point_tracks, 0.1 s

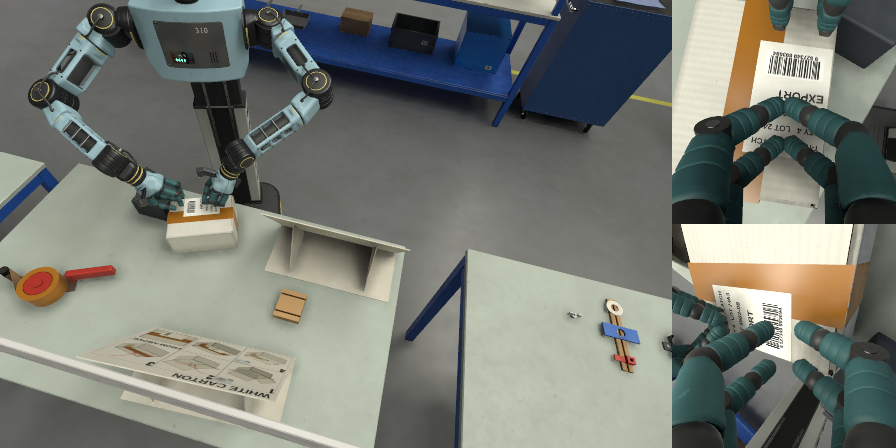R -515 -75 1107, 45 44 78, -88 38 29, 15, tips 18 -15 131, 19 16 130, -19 15 131, -19 -15 131. L -415 -76 1130, -60 59 53, -30 -79 54, 0, tips 19 7 130, 19 -7 130, -19 -6 130, -19 7 130. Base. Camera 1835, 8 -57 -81
0: (142.7, 180.0, 1.013)
1: (179.7, 197.6, 1.102)
2: (171.8, 202.0, 1.112)
3: (0.018, -0.015, 0.131)
4: (0.019, 0.016, 0.130)
5: (-0.019, 0.015, 0.131)
6: (-0.019, -0.015, 0.131)
10: (225.2, 175.7, 1.066)
11: (209.1, 197.6, 1.135)
12: (209.8, 202.2, 1.125)
13: (0.019, 0.007, 0.130)
14: (0.019, -0.007, 0.130)
15: (-0.019, -0.006, 0.130)
16: (-0.019, 0.007, 0.130)
base: (0.000, 0.000, 0.000)

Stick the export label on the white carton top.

0: (142.6, 180.4, 1.012)
1: (179.6, 198.1, 1.100)
2: (171.9, 202.3, 1.110)
4: (0.019, 0.015, 0.130)
10: (225.3, 176.3, 1.068)
11: (209.3, 198.1, 1.137)
12: (210.0, 202.7, 1.127)
13: (0.019, 0.005, 0.130)
14: (0.019, -0.003, 0.129)
15: (-0.019, -0.004, 0.129)
16: (-0.019, 0.005, 0.129)
